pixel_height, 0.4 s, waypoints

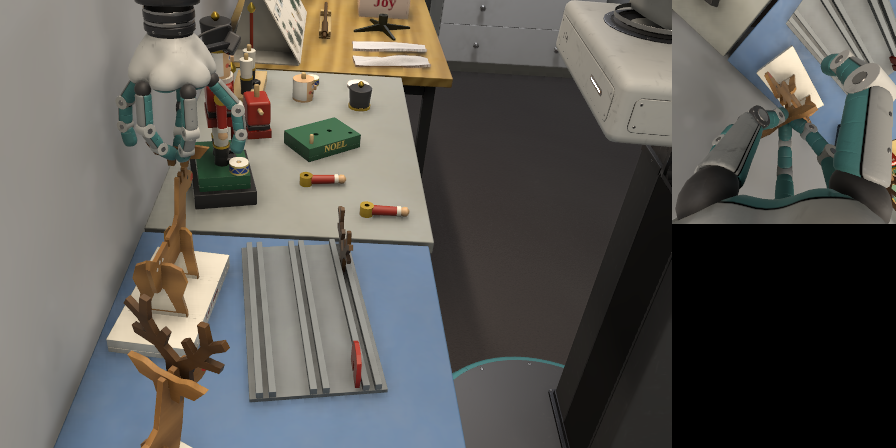R -179 426 774, 1 100 -7, -6 -7 -100, 5, tips 0 -5 146, 71 -24 146, 7 12 146, -6 11 144, -70 -23 147. Base. Camera 637, 3 57 82, 100 -6 0

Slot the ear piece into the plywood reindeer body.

R178150206500500500495t500516490i500500500m495489493r506487491l500500500 B500500500
